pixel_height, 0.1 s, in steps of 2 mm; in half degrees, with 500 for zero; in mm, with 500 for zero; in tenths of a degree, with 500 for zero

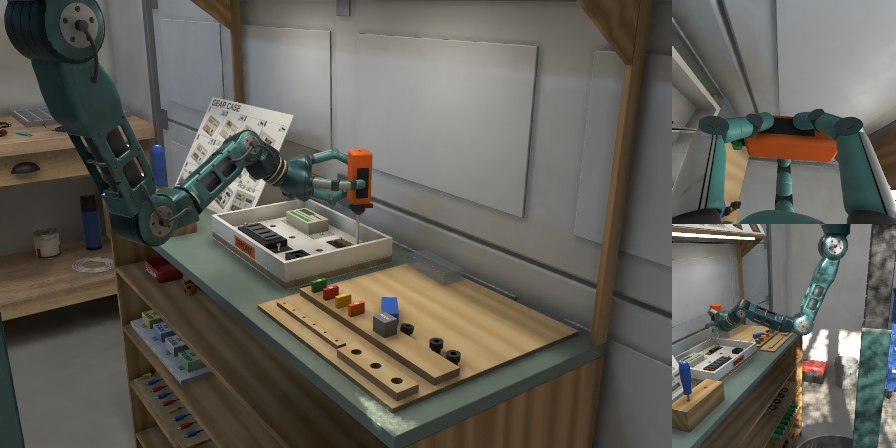R 38 365 1360, 100 6 7, 8 -89 -45, 42, tips 0 -23 148, 18 11 148, -37 22 153. Base. Camera 1389, 0 32 95, 100 1 0

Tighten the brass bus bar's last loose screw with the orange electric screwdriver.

R353183507499500502485t500502500i494497497m527485491 B500500500
